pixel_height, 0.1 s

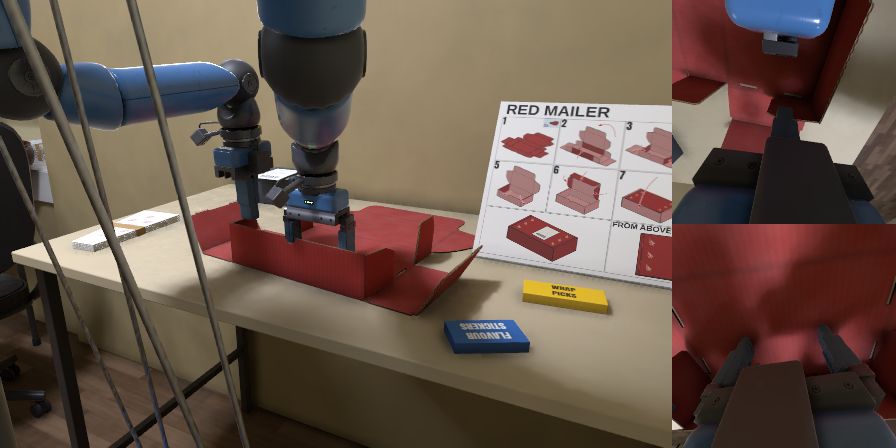R -28 309 782, 3 100 5, 86 0 -51, 93. L -156 243 839, 3 100 6, -57 7 -82, 0. Base. Camera 325, 0 30 95, 100 0 0

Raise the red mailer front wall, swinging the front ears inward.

R319262007500500500501 L245221065496500502501 B500500500
